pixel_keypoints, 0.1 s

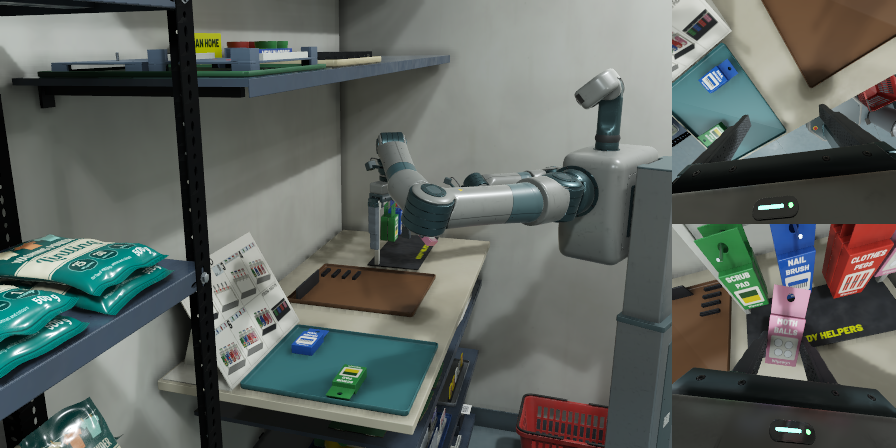R 333 36 2432, -62 67 41, 56 2 83, 57. L 151 42 1817, 2 96 26, 69 -20 70, 128. Base. Camera 788, -2 -96 -26

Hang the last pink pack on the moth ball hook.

R618480531587500531592499529 L554458500 B500500500
